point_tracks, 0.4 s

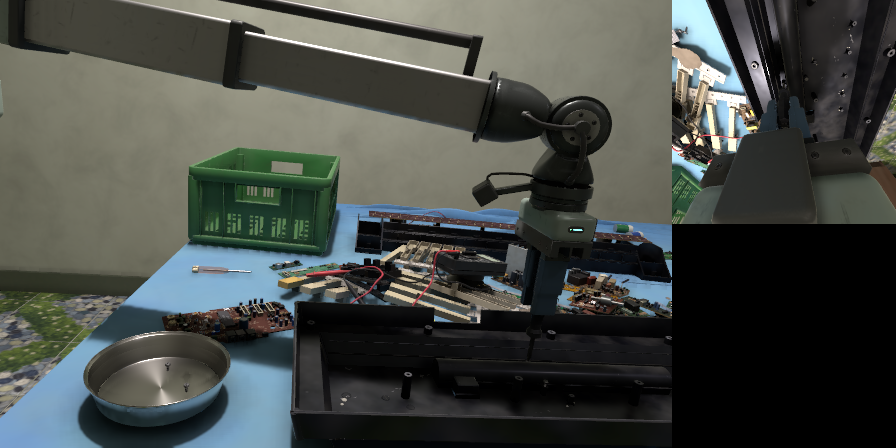R 257 97 621, -7 96 26, 7 27 -96, 18. Camera 342, 8 -96 -26
0: (555.5, 207.6, 0.590)
1: (530.6, 293.3, 0.640)
2: (544.6, 305.8, 0.603)

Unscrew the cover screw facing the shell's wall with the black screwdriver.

0: (557.0, 211.7, 0.589)
1: (526.4, 300.0, 0.628)
2: (550.8, 306.9, 0.613)
